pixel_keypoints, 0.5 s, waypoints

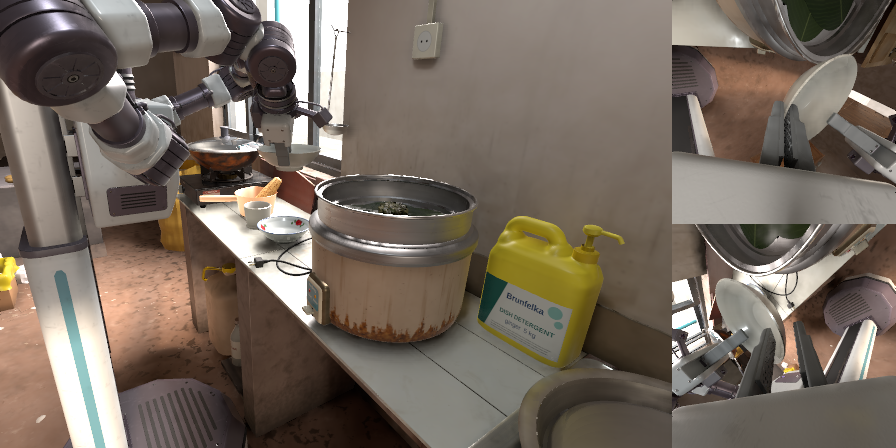R -102 -132 746, -3 53 85, -2 85 -53, 25. L -127 -160 851, 25 94 -24, 38 -33 -86, 4. Camera 516, 4 -94 -34

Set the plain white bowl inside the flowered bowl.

R479316494485374501491408482 L434327500445392503443396496
